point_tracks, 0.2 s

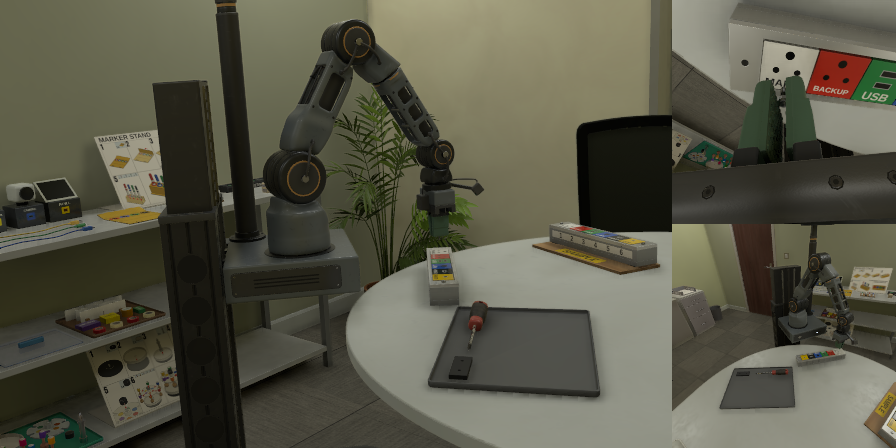R 251 16 1758, 8 98 19, 26 17 -95, 8. Base. Camera 483, -7 -98 -20
0: (435.4, 180.8, 1.735)
1: (435.8, 228.6, 1.771)
2: (440.2, 230.6, 1.745)
base: (0.000, 0.000, 0.000)

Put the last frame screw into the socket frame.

0: (435.2, 182.4, 1.764)
1: (435.3, 229.3, 1.800)
2: (439.7, 231.3, 1.775)
